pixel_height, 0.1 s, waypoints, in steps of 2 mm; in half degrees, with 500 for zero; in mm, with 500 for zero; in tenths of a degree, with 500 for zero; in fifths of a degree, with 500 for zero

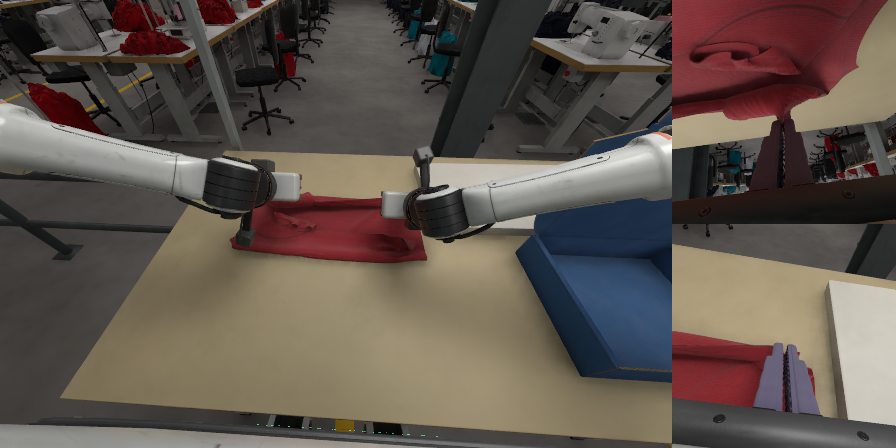R 157 398 428, 5 63 77, 100 -1 -5, 4. L -123 362 437, 4 64 77, -100 0 5, 3. Base. Head 3 49. Camera 1258, 0 75 66, 100 0 0

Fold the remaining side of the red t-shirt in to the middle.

R399201429500500500503 L283192442502500500499 B500500500 E501500
